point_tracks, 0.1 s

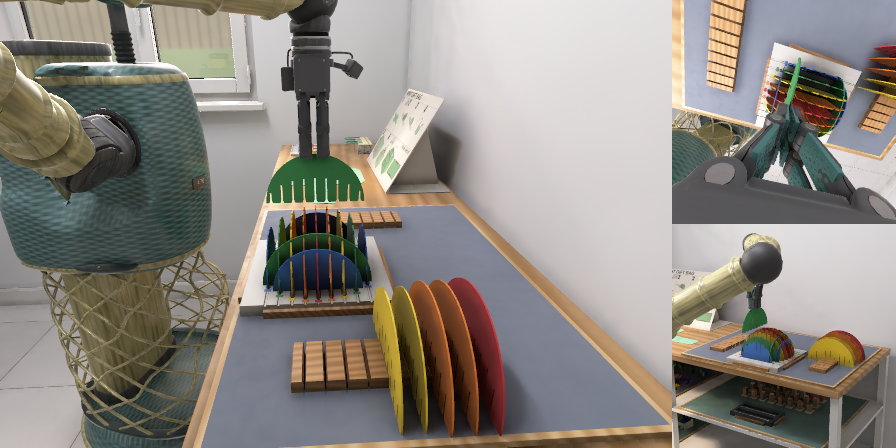R -37 -132 688, 1 93 38, 5 38 -92, 2. Camera 364, -1 -93 -38
0: (311.0, 71.8, 0.643)
1: (313.4, 145.0, 0.698)
2: (313.4, 147.5, 0.678)

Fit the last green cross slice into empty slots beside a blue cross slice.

0: (311.6, 74.6, 0.645)
1: (313.9, 147.4, 0.700)
2: (314.0, 149.8, 0.681)
